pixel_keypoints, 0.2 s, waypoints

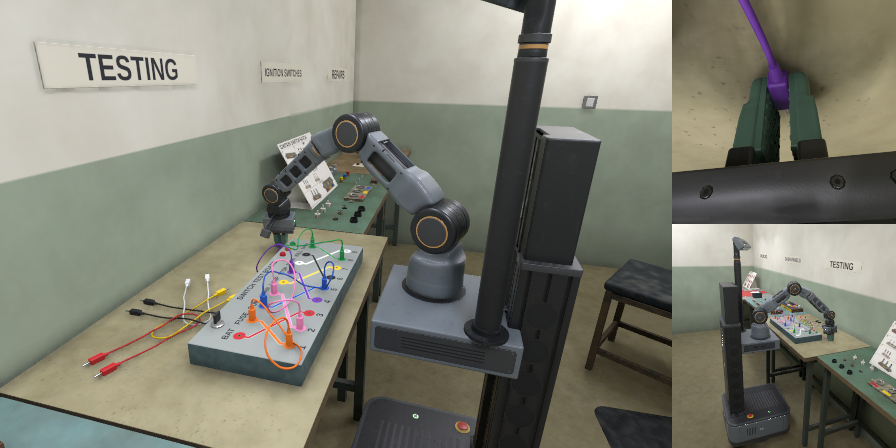R -179 58 1352, 0 85 53, -99 -6 10, 11. Base. Camera 532, 2 -94 -34

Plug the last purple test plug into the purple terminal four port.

R442476499448523499441523498 B500500500
